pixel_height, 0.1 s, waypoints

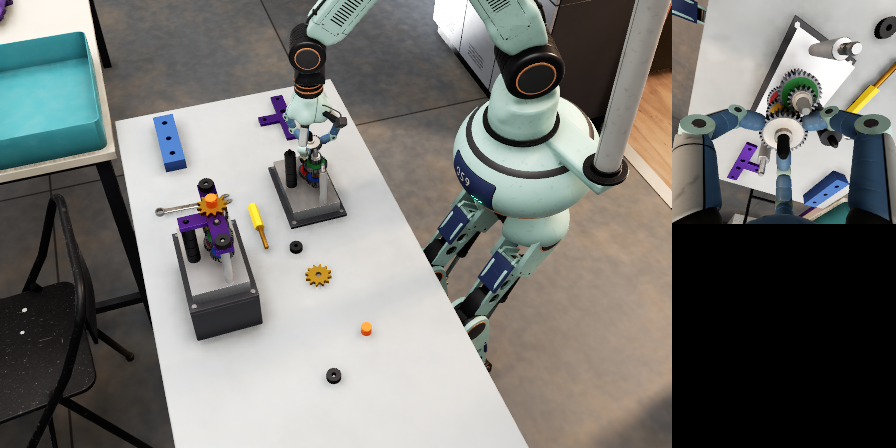R -50 1024 1145, 0 100 0, -95 0 -31, 44, tips 0 -30 132, 26 15 132, -26 15 132. Base. Camera 1147, 0 75 67, 100 -1 0

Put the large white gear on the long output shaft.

R309144126500500500511t500495504i505503504m495503505 B500500500
